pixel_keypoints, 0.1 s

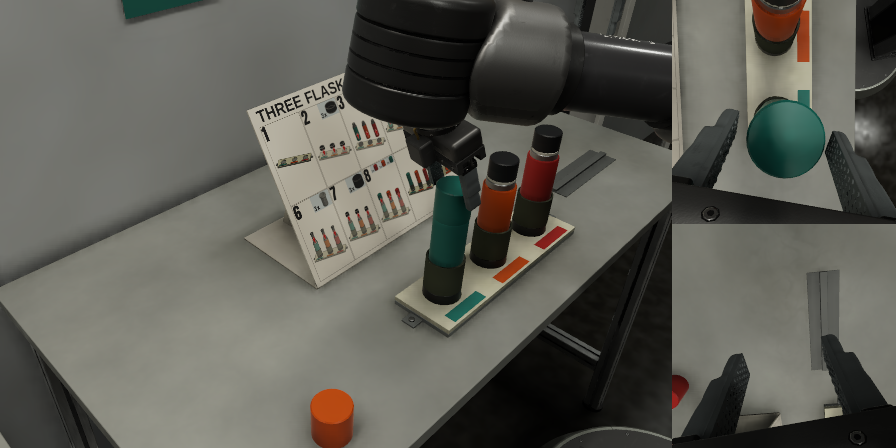R 510 -391 1261, 0 81 58, 79 36 -50, 56. L 164 -51 892, 29 66 69, 52 50 -69, 67. Base. Camera 687, 0 -81 -58

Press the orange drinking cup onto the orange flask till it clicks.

R770123500 L596317455636447455588404461 B500500500
